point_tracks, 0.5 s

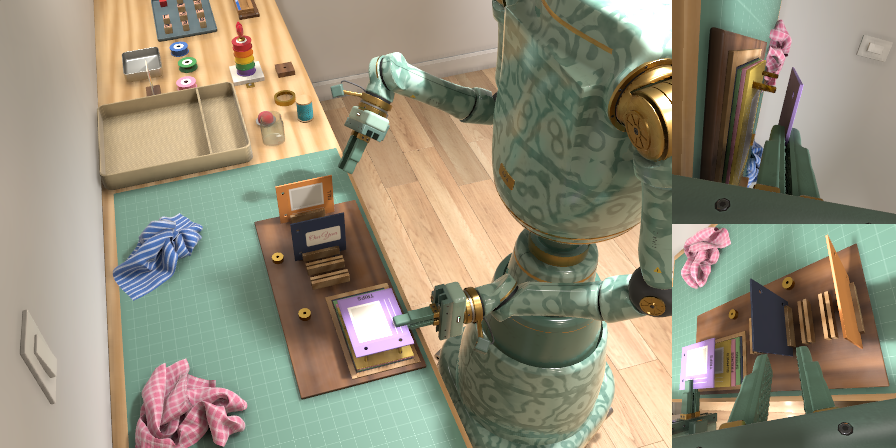R 23 -122 1489, -42 90 13, -31 -28 91, 24. L 121 185 1332, -97 21 -15, -5 -71 -70, 2. Base. Camera 1125, -5 -71 -70
0: (370.2, 112.0, 1.473)
1: (349.4, 166.8, 1.469)
2: (342.6, 162.6, 1.509)
10: (459.4, 307.1, 1.350)
11: (399.4, 318.2, 1.325)
12: (399.2, 325.4, 1.340)
base: (0.000, 0.000, 0.000)

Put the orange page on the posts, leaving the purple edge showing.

0: (377.6, 115.0, 1.477)
1: (345.5, 163.8, 1.502)
2: (339.7, 152.9, 1.536)
10: (458.8, 308.8, 1.354)
11: (398.9, 320.4, 1.329)
12: (398.8, 326.9, 1.343)
